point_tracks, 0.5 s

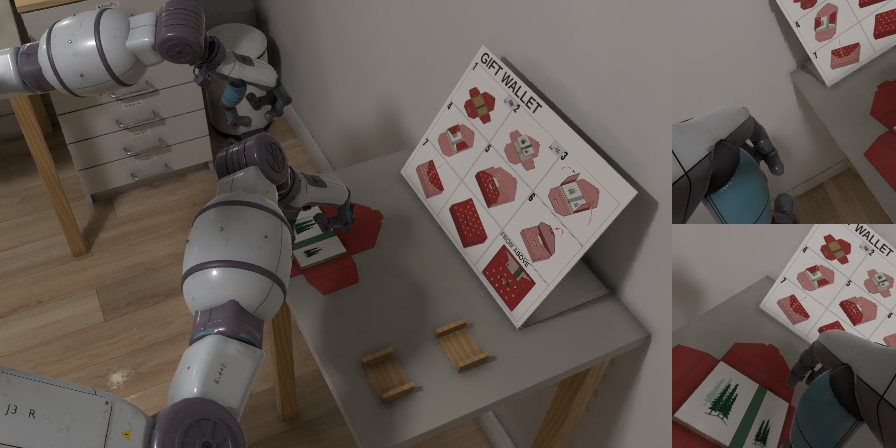R -30 17 1270, 0 69 72, 90 -32 30, 64, tips 22 -1 153, 22 113 154, 9 54 93. L -154 -201 1415, 0 68 73, -90 32 -30, 12, tips 25 -35 133, 26 -81 135, 8 -54 93. Camera 1820, 0 -68 -73
0: (317.2, 183.0, 1.184)
1: (296.5, 240.3, 1.258)
2: (339.7, 225.0, 1.283)
3: (0.022, -0.001, 0.153)
4: (0.022, 0.113, 0.154)
5: (0.009, 0.054, 0.093)
10: (252.0, 70.1, 1.327)
11: (249.3, 123.2, 1.411)
12: (264.5, 118.7, 1.420)
13: (0.025, -0.035, 0.133)
14: (0.026, -0.081, 0.135)
15: (0.008, -0.054, 0.093)

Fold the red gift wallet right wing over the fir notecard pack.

0: (332.7, 208.5, 1.153)
1: (319.2, 264.6, 1.229)
2: (348.2, 254.0, 1.246)
3: (0.023, 0.019, 0.140)
4: (0.024, 0.093, 0.136)
10: (265.6, 100.9, 1.313)
11: (261.1, 151.1, 1.399)
12: (276.4, 146.4, 1.409)
13: (0.024, -0.035, 0.134)
